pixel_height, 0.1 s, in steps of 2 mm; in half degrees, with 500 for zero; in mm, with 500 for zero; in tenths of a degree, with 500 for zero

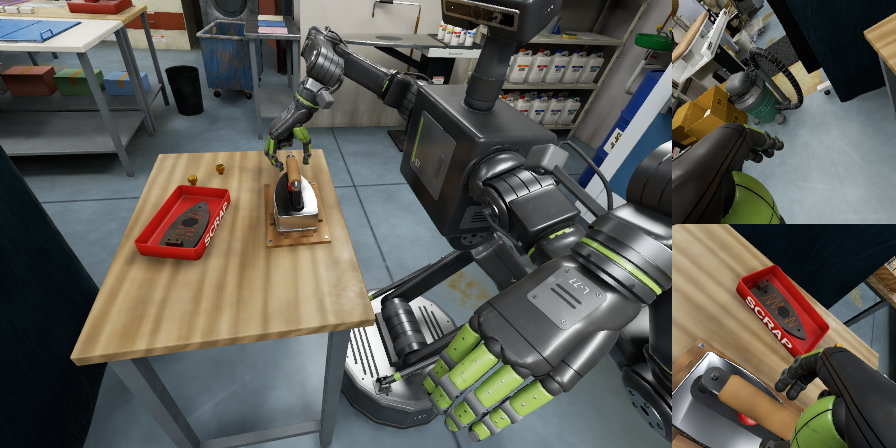R -79 407 695, 15 99 3, -97 16 -19, 46, tips 15 16 124, 24 77 125, 6 78 126, -10 40 66, -21 39 59. L 164 308 154, -1 100 0, 89 1 45, 96, tips 15 12 123, 21 -106 124, 4 -106 125, -13 -107 122, -28 -104 102. Base. Camera 1406, 4 65 76, 100 -6 0

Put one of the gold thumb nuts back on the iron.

R286147515500499502501t501499500m500500500r500500500l500500500 L480364549 B500500500
